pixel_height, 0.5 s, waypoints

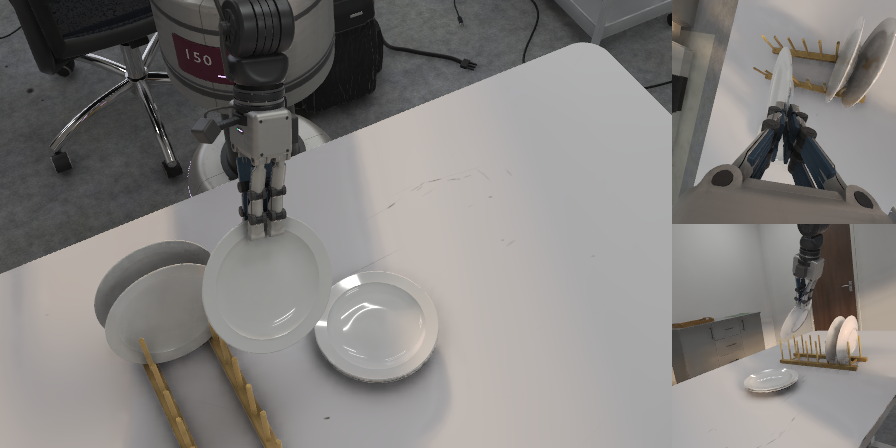R -114 953 688, -2 85 -52, -49 45 75, 6. Camera 1227, -2 81 58, 100 2 0

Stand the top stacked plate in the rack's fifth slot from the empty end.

R213226310524514531494
